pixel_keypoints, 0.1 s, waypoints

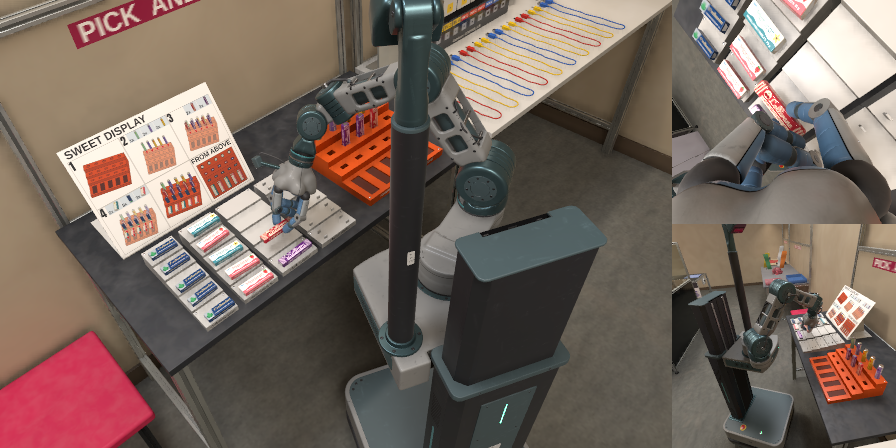R -131 -6 1341, -29 87 41, 66 -12 74, 0, tips 0 23 127, 17 0 160, 0 -18 94, -18 0 160. Base. Camera 1875, -6 -70 -71

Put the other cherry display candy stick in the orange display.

R459430499442496498450494502t500505494i483500491m500495500r517500492 B500500501
